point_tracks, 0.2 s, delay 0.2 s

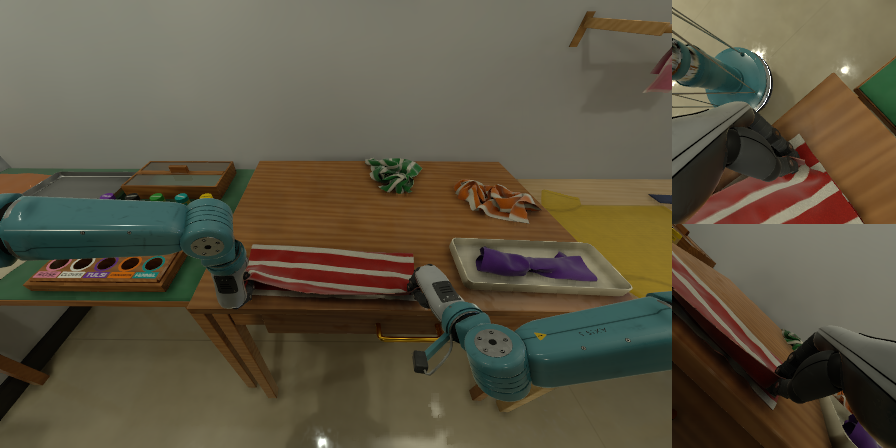R 168 140 535, -7 31 95, -12 -95 30, 0, tips 14 41 125, 21 48 125, 6 48 126. L -200 126 545, -2 7 100, -3 -100 7, 0, tips 13 -39 125, 21 -47 125, 4 -46 125. Base. Head 0 42. Camera 1308, 0 -74 -67
0: (438.6, 283.3, 0.421)
1: (413.9, 292.6, 0.532)
2: (411.9, 283.1, 0.538)
3: (0.014, 0.041, 0.125)
4: (0.021, 0.048, 0.125)
5: (0.006, 0.048, 0.126)
10: (219.7, 291.0, 0.426)
11: (244.0, 275.5, 0.546)
12: (244.0, 284.7, 0.545)
13: (0.013, -0.039, 0.125)
14: (0.021, -0.047, 0.125)
15: (0.004, -0.046, 0.125)
base: (0.000, 0.000, 0.000)
head: (0.001, 0.734)

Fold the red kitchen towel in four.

0: (438.7, 282.9, 0.421)
1: (414.2, 293.4, 0.531)
2: (411.8, 281.5, 0.538)
3: (0.015, 0.034, 0.124)
4: (0.022, 0.059, 0.126)
5: (0.005, 0.059, 0.125)
10: (219.7, 291.0, 0.426)
11: (244.0, 274.3, 0.546)
12: (244.0, 285.9, 0.544)
13: (0.015, -0.034, 0.124)
14: (0.022, -0.060, 0.126)
15: (0.004, -0.059, 0.125)
